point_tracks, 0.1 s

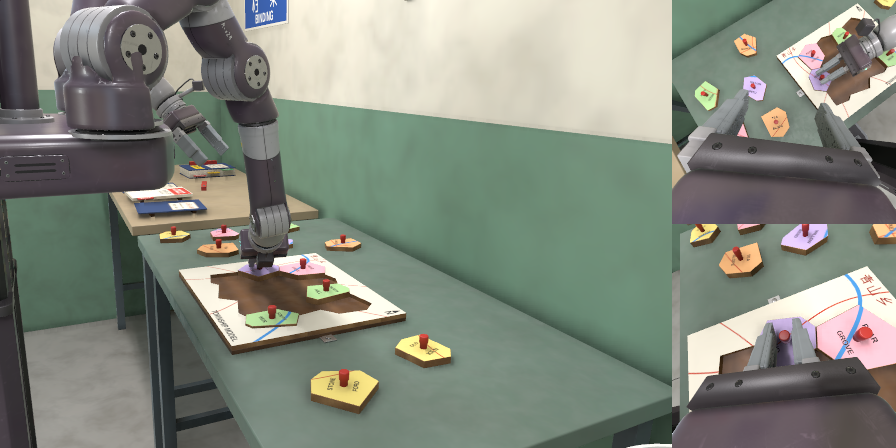R -168 78 1249, -21 39 90, 97 -4 24, 25. L -293 -166 1341, 66 75 9, -29 36 -89, 94. Base. Camera 431, 2 -97 -25
0: (263.9, 238.3, 1.141)
1: (248.3, 258.9, 1.244)
2: (268.6, 257.9, 1.254)
10: (175.9, 113.5, 1.330)
11: (198.4, 158.7, 1.290)
12: (221.8, 146.8, 1.391)
base: (0.000, 0.000, 0.000)

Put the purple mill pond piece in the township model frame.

0: (263.7, 238.4, 1.141)
1: (242.7, 259.2, 1.241)
2: (273.8, 257.6, 1.257)
10: (175.8, 113.6, 1.330)
11: (198.4, 158.8, 1.290)
12: (221.7, 146.8, 1.391)
